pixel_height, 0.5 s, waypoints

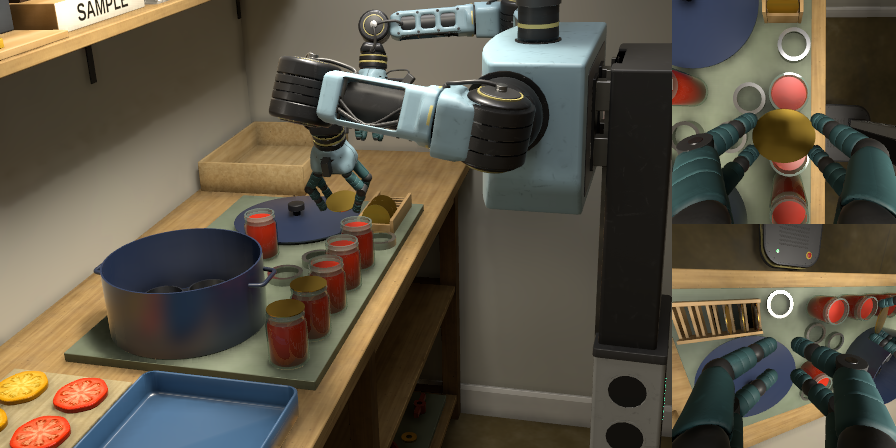R 38 536 1860, -11 94 -32, -29 -34 -90, 12, tips 19 -14 131, 19 14 131, -19 14 131, -19 -15 131. L -26 597 1634, 10 94 32, 95 0 -31, 50, tips 19 33 131, 19 -33 131, -19 -33 131, -19 33 131. Base. Camera 777, -2 37 93, 100 6 0

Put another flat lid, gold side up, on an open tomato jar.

R381158164530500490501t500500499i500500500m500500499r500500499 L339214165463500512496t500499500i500503500m500502500r500497500
